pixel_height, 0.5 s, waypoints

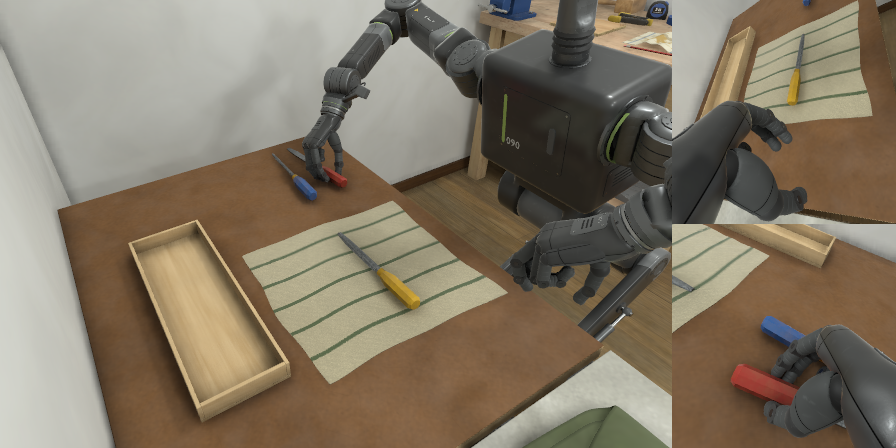R -31 600 990, 21 93 -31, -81 -1 -58, 24, tips 15 25 125, 24 64 126, 7 63 126, -10 40 66, -21 39 59. L 285 469 467, 0 100 0, 86 0 -50, 50, tips 15 -14 124, 24 -79 125, 6 -79 126, -10 -40 66, -21 -39 60. Base. Camera 619, -2 60 80, 100 3 0

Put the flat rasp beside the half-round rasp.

R329161053500500500481t502529490i498485496m499485494r500500497l501501498 L554286150500500500501t500500500i500499500m500500500r500500500l500500500 B500500500
